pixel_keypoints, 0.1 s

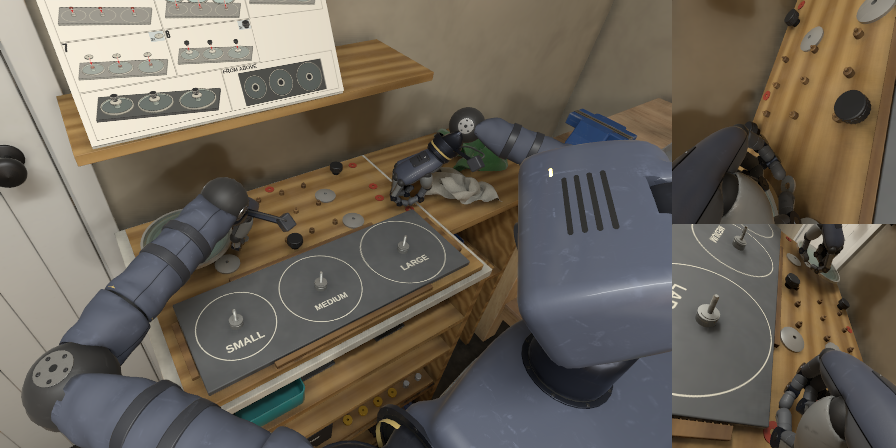R 164 -44 988, -5 73 68, -98 10 -18, 0, tips 17 39 107, 19 52 108, 7 43 74, -10 40 66, -21 39 60. L -195 31 872, -26 69 68, -15 67 -73, 5, tips 18 -32 107, 18 -60 108, 7 -44 65, -9 -41 58, -21 -40 52. Base. Camera 671, 5 -73 -68

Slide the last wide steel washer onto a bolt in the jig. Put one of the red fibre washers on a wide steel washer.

R578407499575470500564471499t500502500i501498499m500500500r500500500l500500500 L412458500403527502407517497t500495497i501506497m500500498r499499499l500500499 B500500500
